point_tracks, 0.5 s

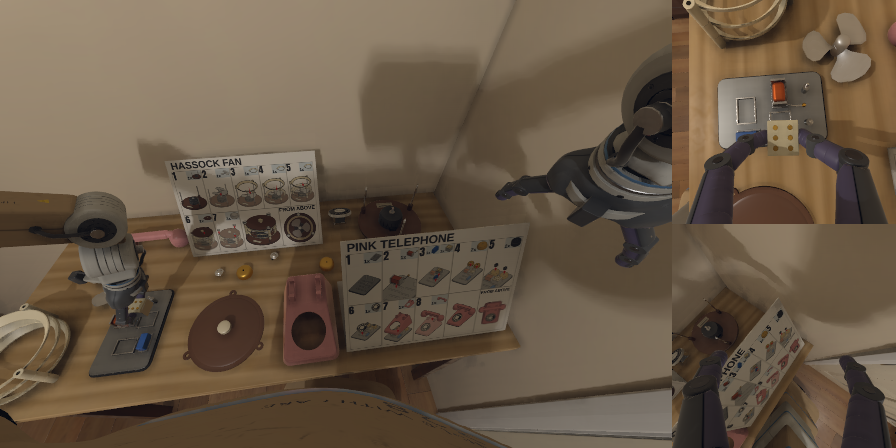R 297 -2 316, 40 29 87, 64 59 -49, 126, tips 0 -74 146, 0 74 147. L -483 197 574, -39 61 69, -8 -77 64, 27, tips 0 21 144, 0 -22 145. Base. Camera 1461, 0 -64 -77
0: (614.0, 182.5, 0.212)
1: (503.8, 192.9, 0.352)
2: (626.7, 257.9, 0.280)
3: (0.000, -0.074, 0.146)
4: (0.000, 0.074, 0.147)
10: (124.6, 282.8, 0.492)
11: (139.7, 295.2, 0.589)
12: (130.8, 314.2, 0.559)
13: (0.000, 0.021, 0.144)
14: (0.000, -0.022, 0.145)
base: (0.000, 0.000, 0.000)

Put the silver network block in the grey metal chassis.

0: (614.0, 182.3, 0.212)
1: (503.9, 192.7, 0.352)
2: (626.5, 257.7, 0.281)
10: (120.3, 287.9, 0.500)
11: (133.3, 303.3, 0.591)
12: (127.7, 316.1, 0.570)
13: (0.000, -0.014, 0.125)
14: (0.000, 0.028, 0.112)
